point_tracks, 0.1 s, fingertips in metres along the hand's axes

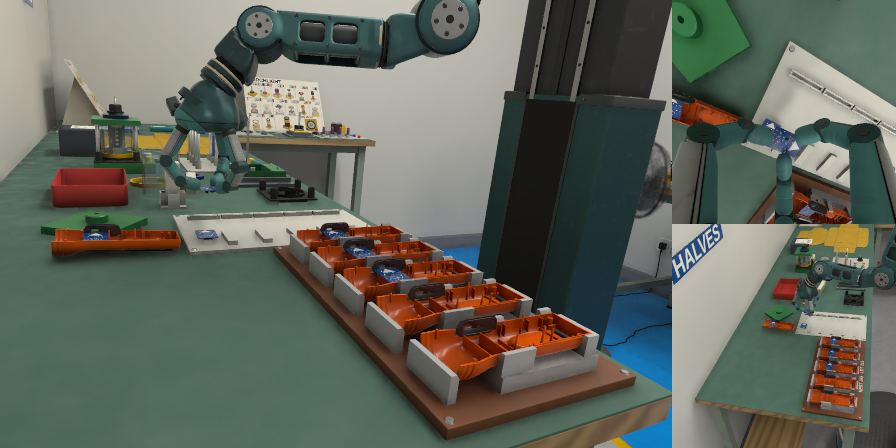R -191 -50 725, -8 96 26, 92 -3 39, 29, tips 0 -22 135, 19 11 136, -21 12 136. Base. Camera 225, 8 -96 -27
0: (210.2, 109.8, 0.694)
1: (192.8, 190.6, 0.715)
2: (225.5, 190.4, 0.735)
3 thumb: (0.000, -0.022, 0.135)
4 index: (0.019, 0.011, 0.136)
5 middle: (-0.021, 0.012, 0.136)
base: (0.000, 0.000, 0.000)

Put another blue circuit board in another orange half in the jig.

0: (232.3, 111.0, 0.653)
1: (220.0, 197.4, 0.673)
2: (242.1, 195.9, 0.693)
3 thumb: (0.000, -0.021, 0.135)
4 index: (0.016, 0.008, 0.134)
5 middle: (-0.017, 0.010, 0.134)
